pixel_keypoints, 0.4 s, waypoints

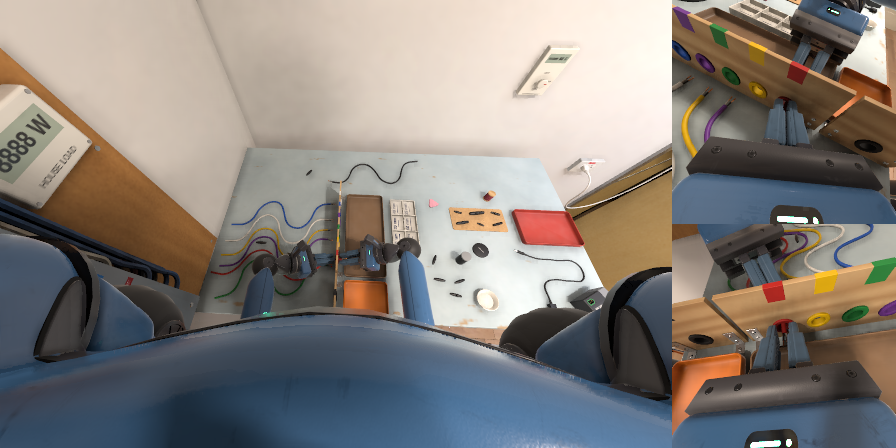R 29 124 791, -86 20 48, 5 -88 47, 16. L -22 122 785, 83 -1 55, 31 84 -45, 6. Base. Camera 798, 0 -47 -88

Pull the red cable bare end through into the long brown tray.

R539544500507555505507547495 L461556500495558496491543504 B500500500
